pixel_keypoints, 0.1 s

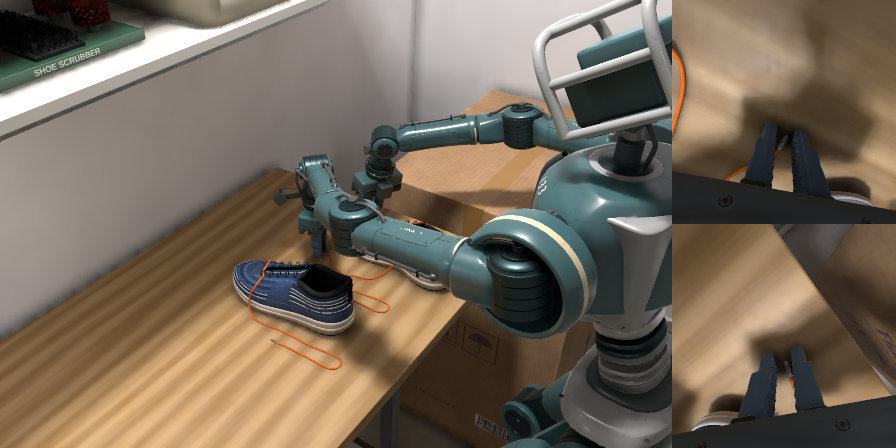R 87 -27 1604, -11 75 65, 88 -23 41, 16. L -37 57 1496, 3 83 56, 38 -53 76, 16. Base. Camera 919, -3 -82 -57

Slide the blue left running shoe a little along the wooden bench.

R541424500 L481470500 B500500500
